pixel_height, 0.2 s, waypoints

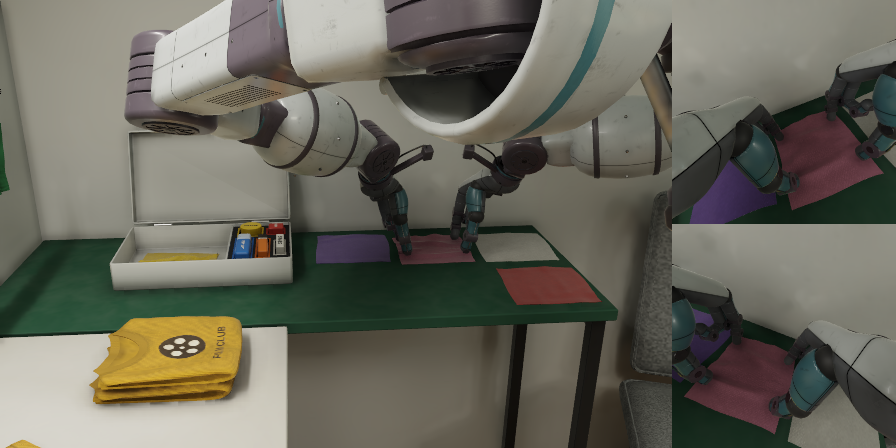R 257 496 1262, -27 96 -10, -7 9 99, 43, tips 21 14 153, 22 100 155, 8 54 93. L 134 495 1253, 28 96 -6, 7 -8 -99, 44, tips 21 -13 153, 21 -101 155, 8 -55 92. Base. Camera 519, 0 35 94, 100 1 0

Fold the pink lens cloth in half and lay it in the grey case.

R460236022500500500503t500500500i499505500m500501500 L400239021499500499503t500499500i500495500m500500500 B500500500
